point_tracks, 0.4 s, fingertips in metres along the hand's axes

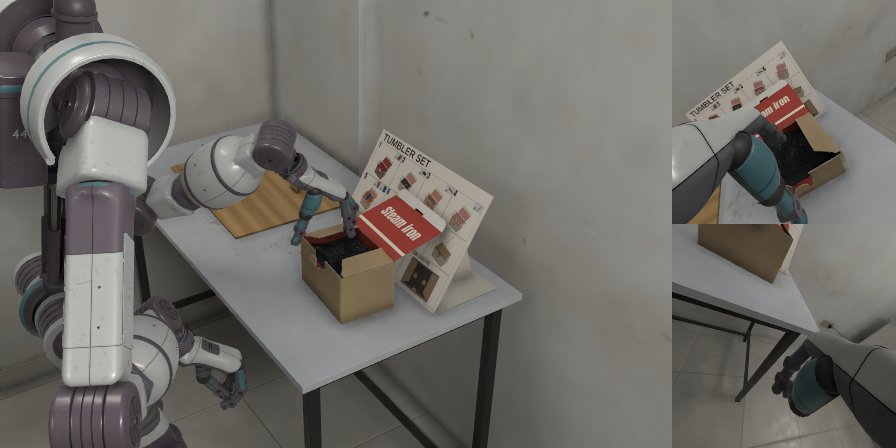R -236 362 1806, 2 86 52, 100 -6 6, 0, tips 20 65 143, 34 56 151, 4 61 153. L -26 19 1919, -6 87 48, -89 18 -42, 112, tips 21 10 153, 33 -121 156, 9 -124 155. Base. Camera 1926, -1 -86 -52
0: (217.4, 350.9, 1.744)
1: (217.9, 395.8, 1.805)
2: (227.5, 395.1, 1.806)
3 thumb: (0.020, 0.065, 0.143)
4 index: (0.034, 0.056, 0.151)
5 middle: (0.004, 0.061, 0.153)
10: (325.8, 183.3, 1.861)
11: (296.3, 237.0, 1.891)
12: (349.2, 226.1, 1.947)
13 thumb: (0.021, 0.010, 0.153)
14 index: (0.033, -0.121, 0.156)
15 middle: (0.009, -0.124, 0.155)
base: (0.000, 0.000, 0.000)

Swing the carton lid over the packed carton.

0: (217.7, 350.9, 1.744)
1: (218.3, 395.7, 1.805)
2: (227.8, 395.0, 1.806)
3 thumb: (0.017, 0.047, 0.149)
4 index: (0.034, 0.067, 0.156)
5 middle: (0.004, 0.065, 0.155)
10: (361.4, 185.3, 1.827)
11: (327.3, 230.7, 1.875)
12: (369.3, 228.7, 1.916)
13 thumb: (0.021, -0.008, 0.154)
14 index: (0.033, -0.110, 0.155)
15 middle: (0.009, -0.106, 0.154)
